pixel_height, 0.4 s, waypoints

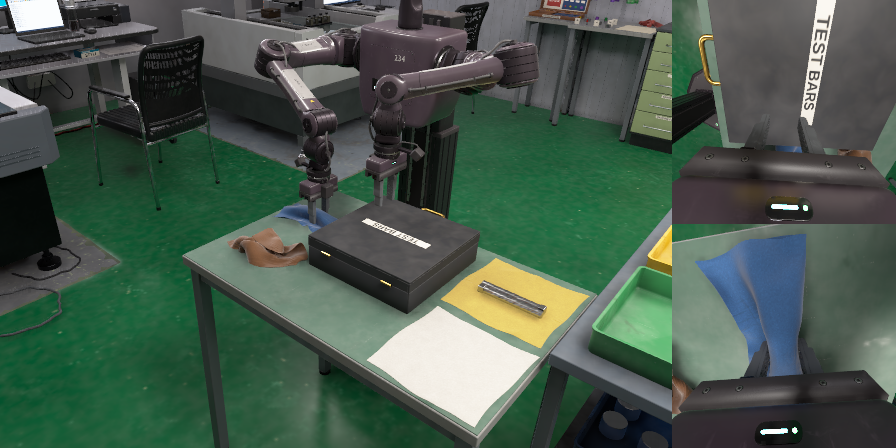R -42 781 1462, 0 100 0, 70 0 71, 39. L 133 649 1319, 0 100 0, -68 0 -73, 40. Base. Camera 797, 1 48 88, 100 -1 0

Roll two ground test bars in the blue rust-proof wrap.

R318212026500500500492 L384197148 B500500500
